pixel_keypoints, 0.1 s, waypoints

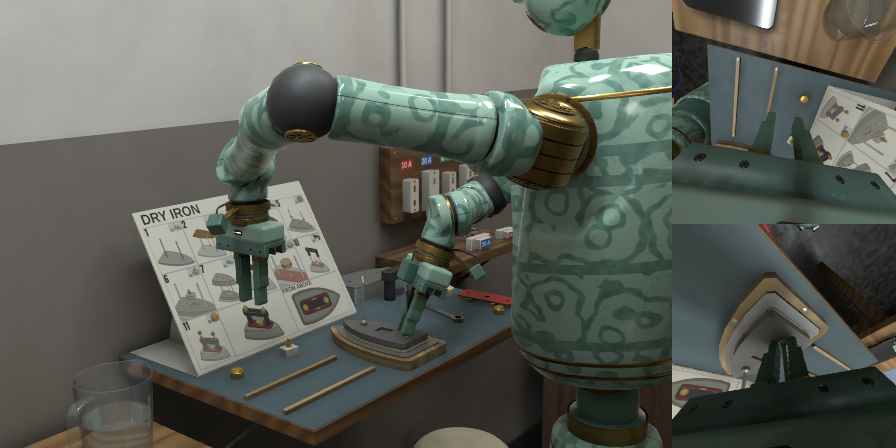R 122 180 1422, -35 93 9, 25 18 -95, 12. L -132 113 1293, 3 98 21, -76 -11 64, 24. Base. Camera 525, -3 -98 -21

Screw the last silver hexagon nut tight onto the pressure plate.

R594560490568649498568656501 L413495500407601500426608500 B500500500
